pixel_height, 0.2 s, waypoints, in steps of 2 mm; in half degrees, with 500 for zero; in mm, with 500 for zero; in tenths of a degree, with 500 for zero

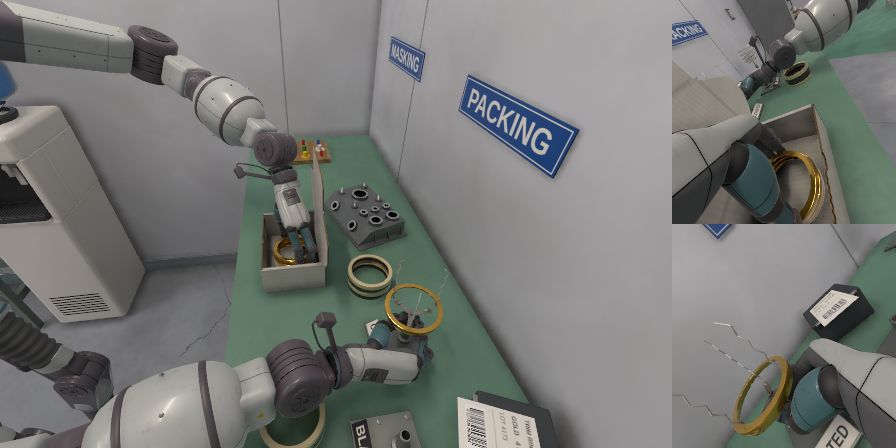R 156 531 354, 47 24 85, 84 17 -51, 5, tips 22 47 153, 31 67 155, 6 78 154. L -99 554 595, 0 100 0, -51 0 86, 102, tips 21 6 154, 30 -117 156, 5 -117 155. Base. Camera 1400, 1 62 78, 100 -2 0

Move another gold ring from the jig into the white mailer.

R406322435499500500495t505520493i498481491m500494498 L292246423500499500503t500501500i500498500m500497500 B500500500
